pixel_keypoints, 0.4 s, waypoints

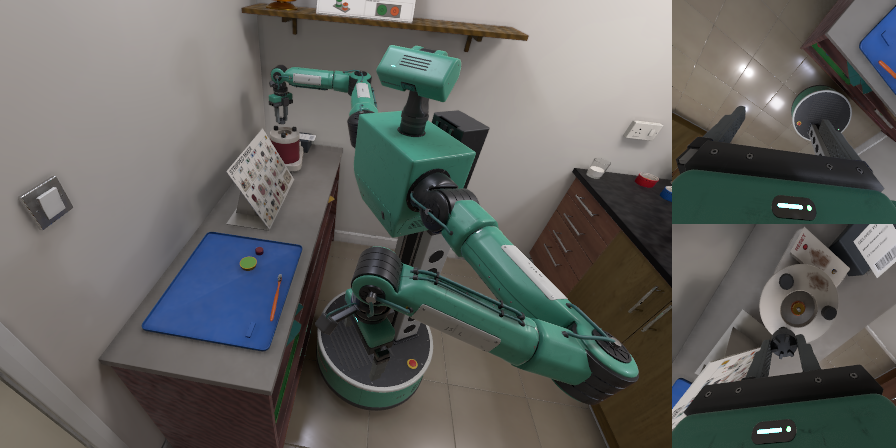R -272 -525 1601, -7 77 63, 71 -40 57, 37. L 51 243 638, -6 77 63, -36 -61 71, 110. Base. Camera 900, 7 -77 -63

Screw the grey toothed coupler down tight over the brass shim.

R447318543446354548450352534 L532626500 B500500500
